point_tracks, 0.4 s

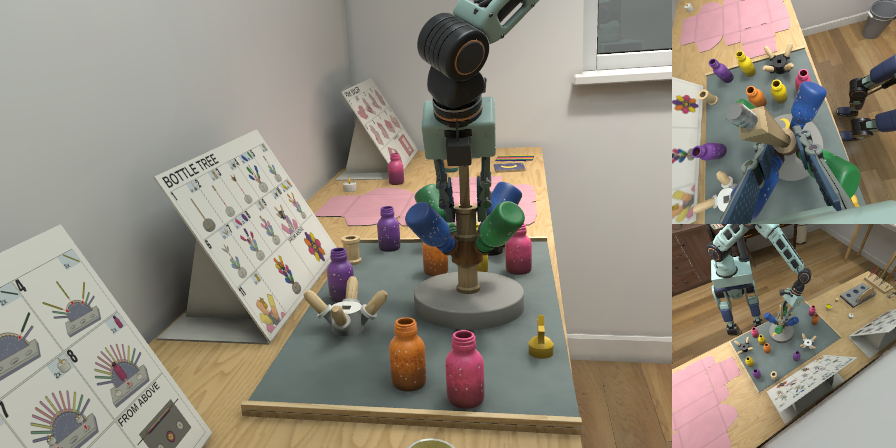R 196 -26 1041, 19 68 71, 97 -2 -24, 34. Base. Camera 458, -8 -96 -28
0: (459.8, 145.4, 0.956)
1: (446.7, 206.4, 1.047)
2: (482.8, 205.3, 1.035)
base: (0.000, 0.000, 0.000)

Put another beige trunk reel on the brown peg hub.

0: (459.7, 144.6, 0.956)
1: (441.0, 205.9, 1.049)
2: (488.5, 204.5, 1.032)
